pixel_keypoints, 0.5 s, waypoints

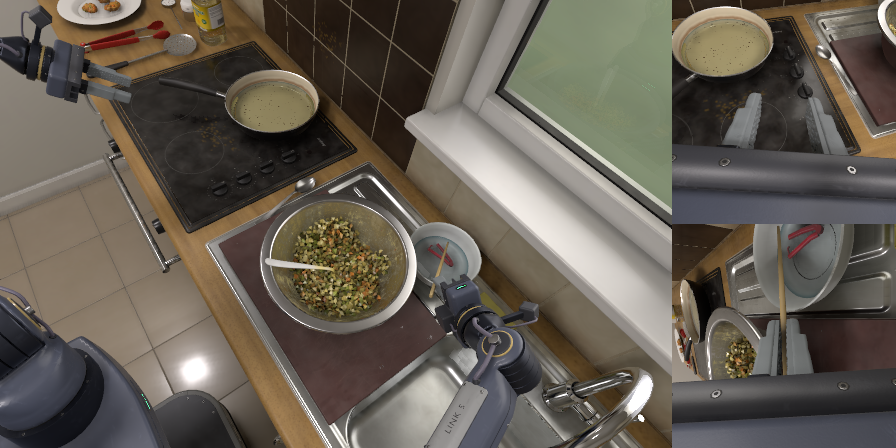R 201 117 748, -17 -32 93, 31 88 36, 5. L -426 -273 786, 78 13 61, 26 82 -51, 40. Camera 798, 7 -54 -84

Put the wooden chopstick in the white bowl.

R629643556600587549601599546 L216263500
